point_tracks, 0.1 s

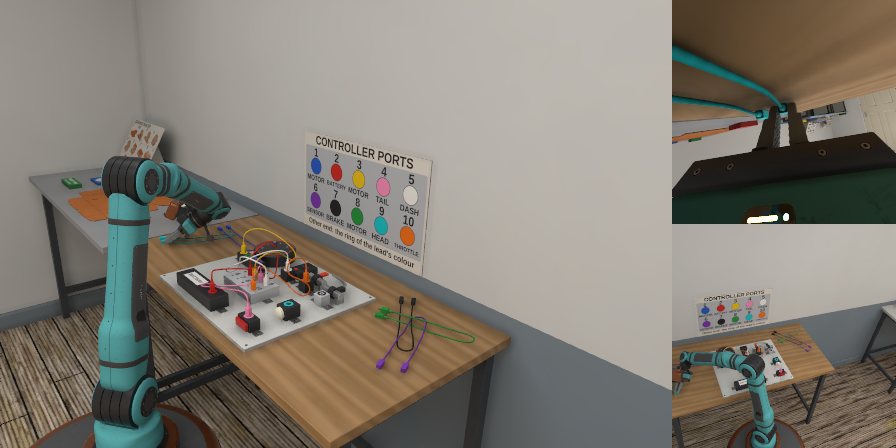R -618 57 1915, -82 56 12, 9 34 -94, 12. Base. Camera 725, 3 -94 -33
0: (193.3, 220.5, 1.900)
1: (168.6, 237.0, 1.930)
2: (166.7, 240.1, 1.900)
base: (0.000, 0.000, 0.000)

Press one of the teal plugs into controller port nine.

0: (193.2, 219.8, 1.898)
1: (168.2, 236.9, 1.923)
2: (167.0, 238.9, 1.904)
